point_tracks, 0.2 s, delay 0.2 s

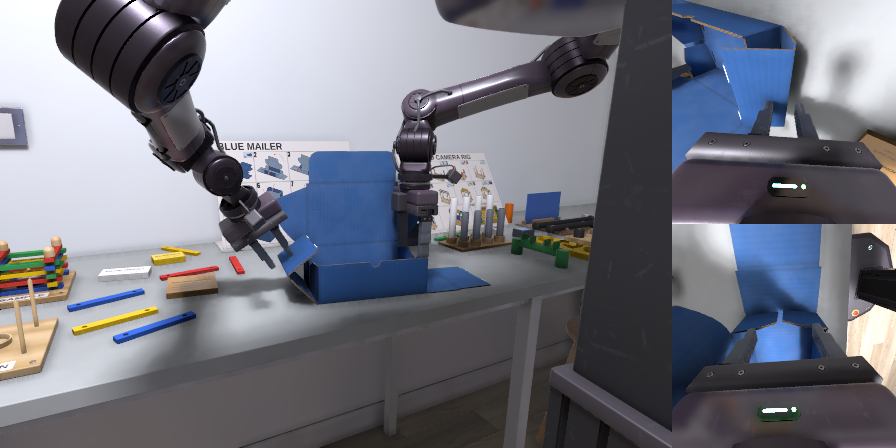R 160 46 857, 0 98 20, 31 19 -93, 80. L -112 62 794, 40 70 59, -82 56 -12, 31. Base. Camera 302, 1 -98 -21
0: (413.6, 187.9, 0.833)
1: (400.3, 239.4, 0.903)
2: (423.5, 250.7, 0.810)
10: (245.0, 210.3, 0.723)
11: (266.6, 262.2, 0.791)
12: (288.4, 247.3, 0.797)
base: (0.000, 0.000, 0.000)

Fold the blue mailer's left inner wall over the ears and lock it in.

0: (413.4, 194.1, 0.841)
1: (400.6, 245.4, 0.909)
2: (424.2, 256.4, 0.814)
10: (271.1, 203.2, 0.731)
11: (285.4, 255.7, 0.800)
12: (307.9, 242.5, 0.807)
